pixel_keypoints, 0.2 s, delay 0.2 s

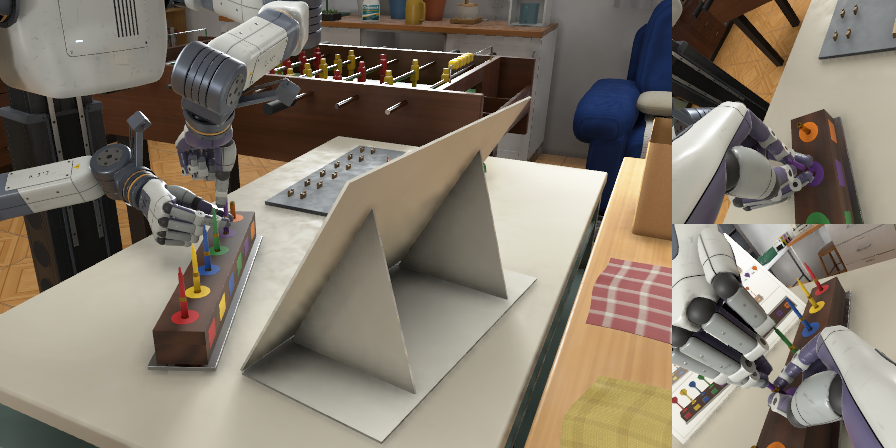R -171 -5 963, 96 26 7, -4 40 -92, 0, tips 15 36 125, 17 54 125, 6 45 63, -10 43 56, -22 42 51. L -171 -39 948, 0 92 39, 30 37 -88, 0, tips 14 -43 123, 17 -53 125, 6 -45 63, -10 -43 56, -22 -41 51. Base. Camera 448, 0 -92 -40

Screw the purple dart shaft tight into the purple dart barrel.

R308462500t501513496i502490496m500500500r500500500l501500501 L380341499387464499387456500t502495498i501508497m500500500r500500500l500500500 B500500500
